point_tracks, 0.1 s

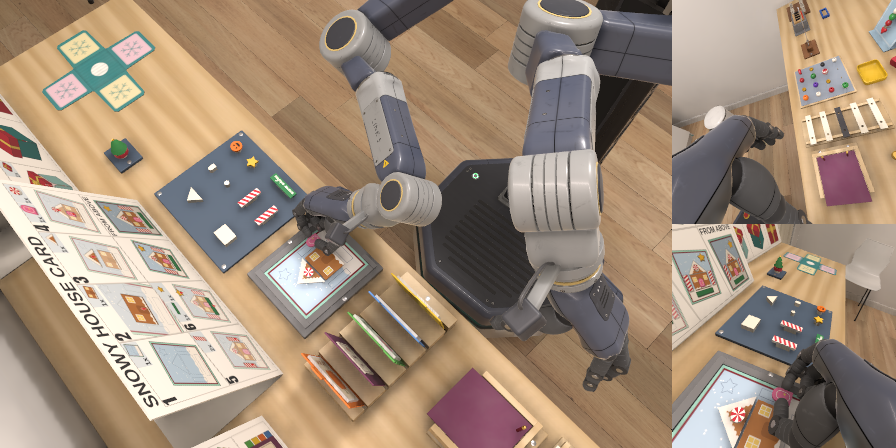R -39 29 970, -25 63 73, -67 -66 34, 4, tips 18 32 107, 18 59 108, 7 44 67, -10 41 59, -22 40 53. L 234 141 642, -19 48 86, -85 -52 10, 96, tips 15 12 123, 21 -106 124, 4 -106 125, -13 -107 122, -28 -104 102. Camera 922, -3 -43 -90
0: (329.3, 192.1, 0.882)
1: (316.4, 244.8, 0.966)
2: (307.0, 235.3, 0.974)
3: (0.018, 0.032, 0.107)
4: (0.018, 0.059, 0.108)
5: (0.007, 0.044, 0.067)
6: (-0.010, 0.041, 0.059)
7: (-0.022, 0.040, 0.053)
10: (609.7, 312.6, 0.539)
11: (499.7, 321.6, 0.648)
12: (592.1, 377.9, 0.636)
13: (0.015, 0.012, 0.123)
14: (0.021, -0.106, 0.124)
15: (0.004, -0.106, 0.125)
16: (-0.013, -0.107, 0.122)
17: (-0.028, -0.104, 0.102)

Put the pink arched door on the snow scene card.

0: (343.0, 203.7, 0.879)
1: (328.3, 254.9, 0.963)
2: (320.3, 246.9, 0.970)
3: (0.018, 0.035, 0.105)
4: (0.019, 0.055, 0.106)
6: (-0.010, 0.041, 0.060)
7: (-0.021, 0.040, 0.053)
10: (609.7, 312.5, 0.539)
11: (499.7, 321.5, 0.648)
12: (592.1, 377.8, 0.636)
